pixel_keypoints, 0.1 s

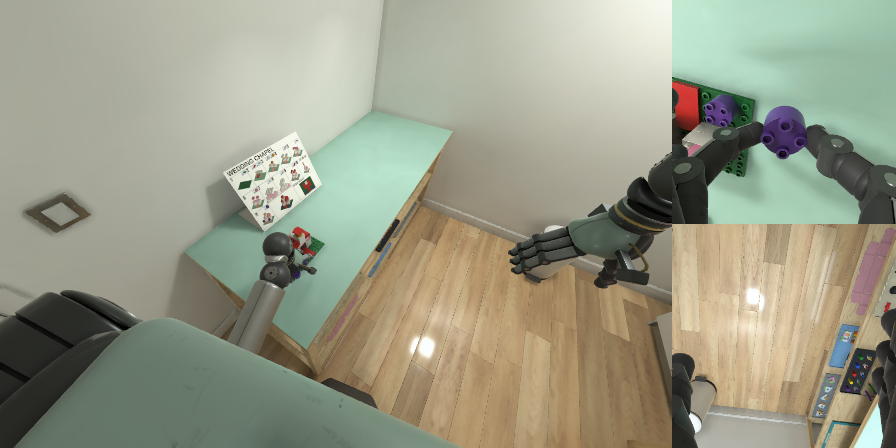R 448 92 450, 0 66 75, -94 -26 22, 126, tips 0 -75 145, 23 74 147, 0 74 147, -23 74 147. L -145 174 798, 4 49 87, -44 79 -43, 25, tips 0 22 144, 23 -78 145, 0 -20 146, -23 -79 145. Base. Head 20 49. Camera 800, 0 -66 -75

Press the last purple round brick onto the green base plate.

R776511500i500500500m500500500r500500500 L468548524471574520475562514t500476490i500500500m500537481r500500500 B500500500
